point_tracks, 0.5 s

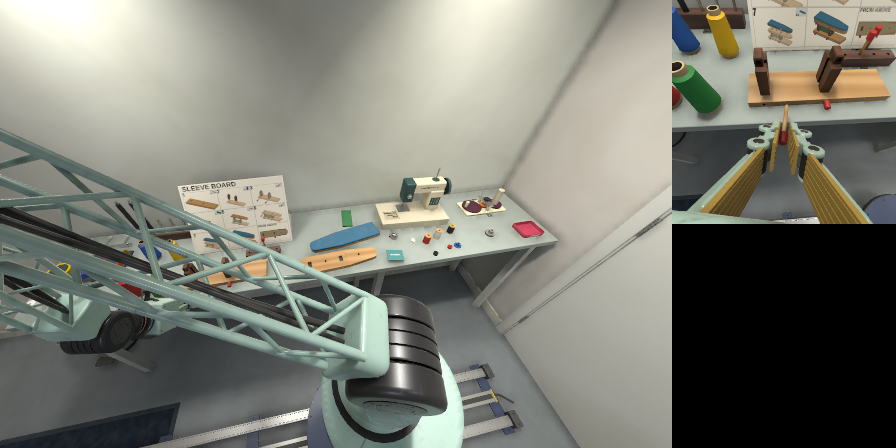R -524 279 828, -5 14 99, 100 3 5, 13. Base. Camera 850, 0 -71 -70
0: (167.4, 307.8, 0.710)
1: (184.9, 300.2, 0.827)
2: (194.4, 300.3, 0.829)
base: (0.000, 0.000, 0.000)

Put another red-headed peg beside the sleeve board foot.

0: (164.4, 322.6, 0.732)
1: (180.3, 307.5, 0.849)
2: (186.2, 306.4, 0.852)
